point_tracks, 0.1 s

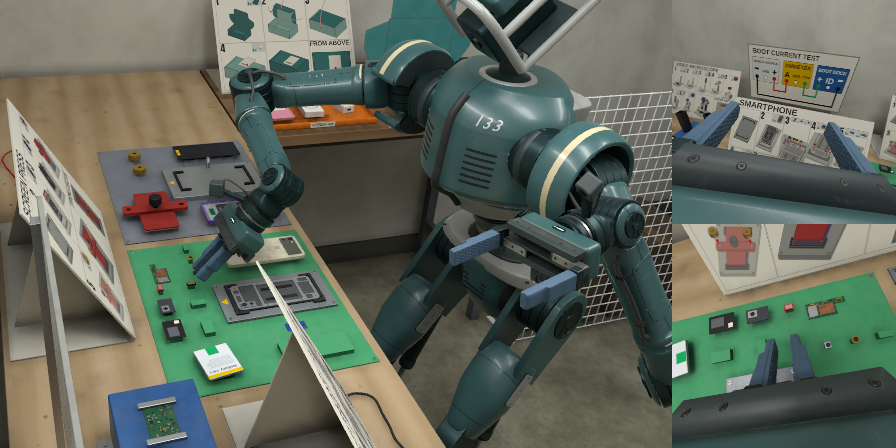R -238 81 1400, -69 71 14, -37 -51 78, 18. L 184 60 919, -84 30 -46, -54 -36 76, 110. Base. Camera 862, 10 -85 -51
0: (246.9, 220.5, 1.383)
1: (203.9, 274.3, 1.385)
2: (198.9, 262.6, 1.415)
10: (564.4, 241.8, 0.974)
11: (455.5, 252.4, 0.968)
12: (533.1, 298.3, 0.870)
base: (0.000, 0.000, 0.000)

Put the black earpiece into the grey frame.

0: (237.6, 221.9, 1.393)
1: (194.9, 275.3, 1.395)
2: (190.1, 263.6, 1.424)
10: (564.5, 242.0, 0.974)
11: (455.6, 252.6, 0.968)
12: (533.2, 298.6, 0.870)
